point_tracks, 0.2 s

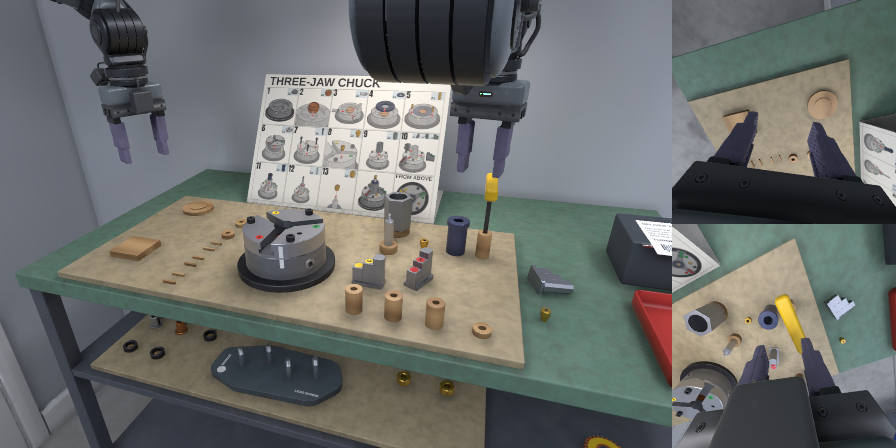R 218 -89 656, 1 90 43, 85 21 -48, 42. L -363 -137 823, 2 90 43, 69 -33 65, 62. Base. Camera 382, -2 -90 -43
0: (490.6, 81.2, 0.605)
1: (459.4, 161.1, 0.671)
2: (500.9, 167.2, 0.642)
10: (129.0, 84.8, 0.771)
11: (163.7, 146.1, 0.850)
12: (121.6, 155.6, 0.797)
base: (0.000, 0.000, 0.000)

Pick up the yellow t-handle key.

0: (505.2, 80.2, 0.609)
1: (472.1, 161.0, 0.670)
2: (515.1, 164.4, 0.651)
